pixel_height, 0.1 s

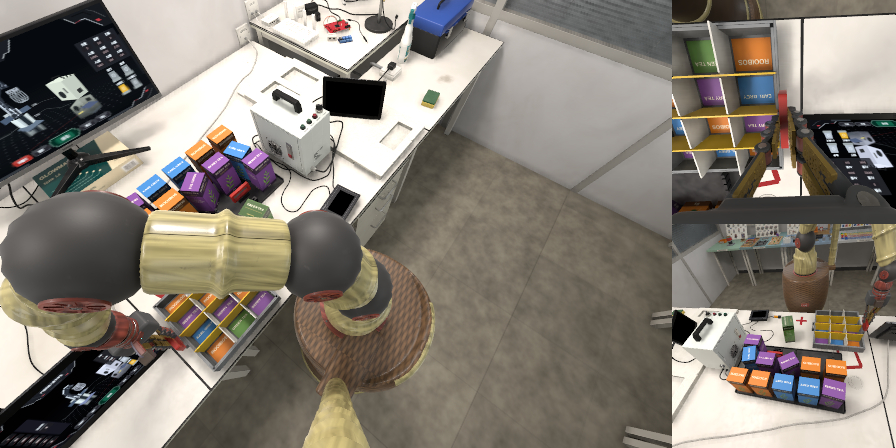R -481 841 55, 0 100 0, -61 0 -79, 11. Base. Camera 955, 0 89 45, 100 -1 0

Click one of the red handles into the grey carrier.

R166338112500500500489 B500500500
